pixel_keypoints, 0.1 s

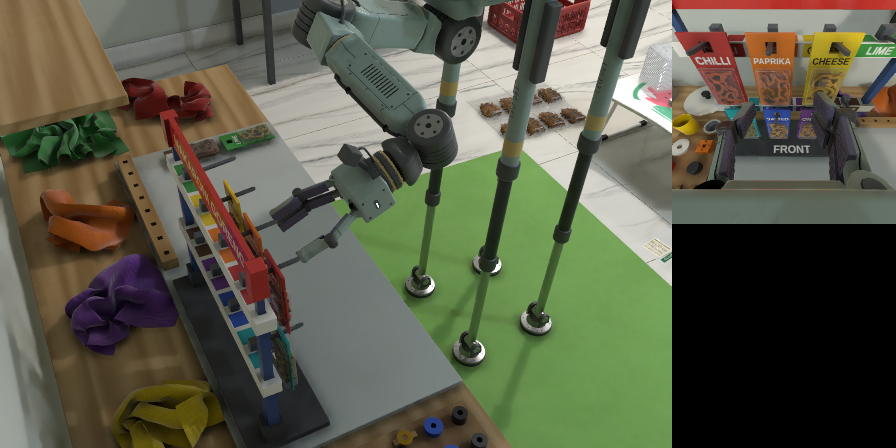R -59 15 1039, -82 57 -3, -45 -61 66, 72. Base. Camera 1742, 0 -73 -68

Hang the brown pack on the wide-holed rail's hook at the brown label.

R509417534460518544436464541
